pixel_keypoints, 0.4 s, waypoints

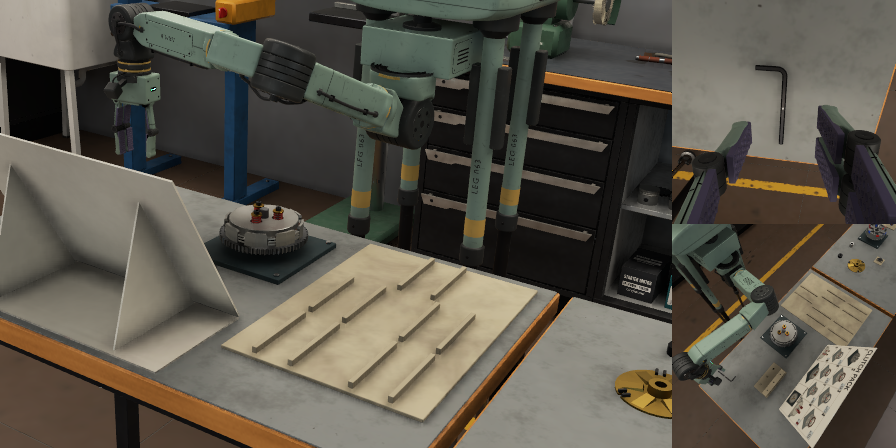R -398 -157 1795, -4 93 35, -92 -18 36, 50. Base. Camera 655, 5 -92 -38

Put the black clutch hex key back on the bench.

R300280494318373496286364497 B500500500
